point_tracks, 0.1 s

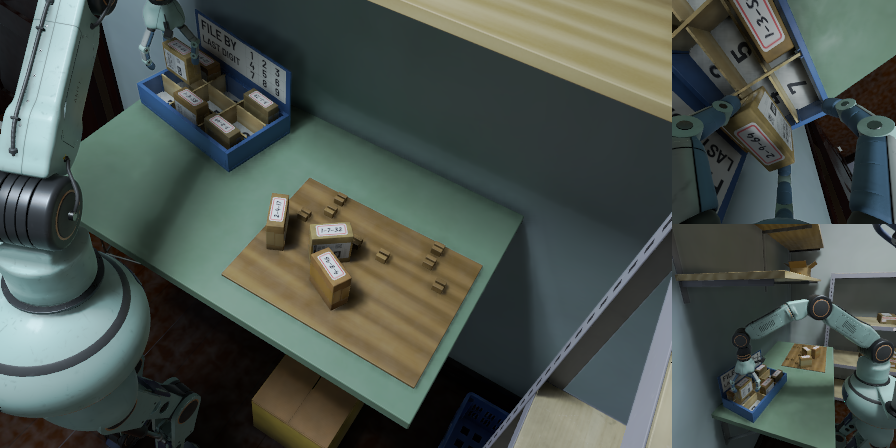R -403 -412 1450, -8 63 78, -97 -22 8, 102, tips 0 -62 146, 48 27 147, -51 30 146. Base. Camera 1047, 8 -63 -78
0: (162.1, 9.2, 1.357)
1: (193.3, 58.7, 1.445)
2: (145.8, 48.9, 1.455)
3: (0.000, -0.062, 0.146)
4: (0.048, 0.027, 0.147)
5: (-0.051, 0.030, 0.146)
base: (0.000, 0.000, 0.000)

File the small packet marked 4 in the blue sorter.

0: (163.1, 16.8, 1.371)
1: (193.4, 65.4, 1.459)
2: (147.5, 55.6, 1.470)
3: (0.000, -0.060, 0.146)
4: (0.049, 0.028, 0.147)
5: (-0.049, 0.028, 0.146)
